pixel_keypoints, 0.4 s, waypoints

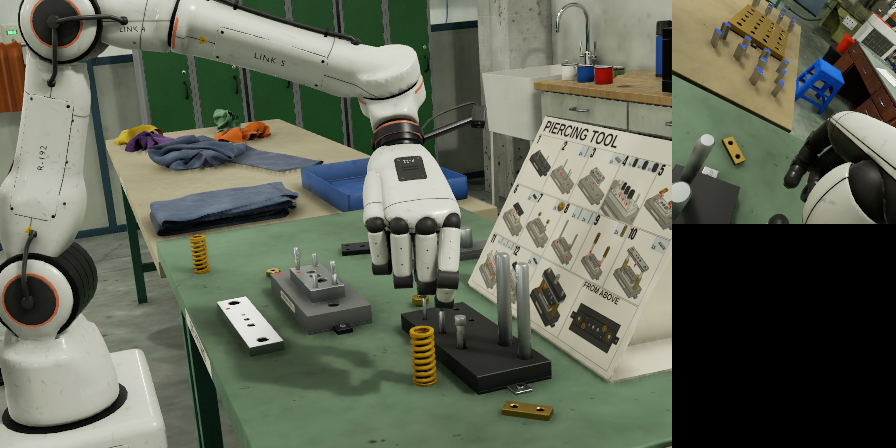R 122 95 1055, 9 96 25, 8 24 -97, 18, tips 24 38 154, 24 94 156, 9 61 105, -14 57 93, -31 55 85. Base. Camera 469, -9 -97 -24

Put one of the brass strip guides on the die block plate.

R652498442659640441656657444t500500500i500501500m500500500r499500500l500500500 B500500500
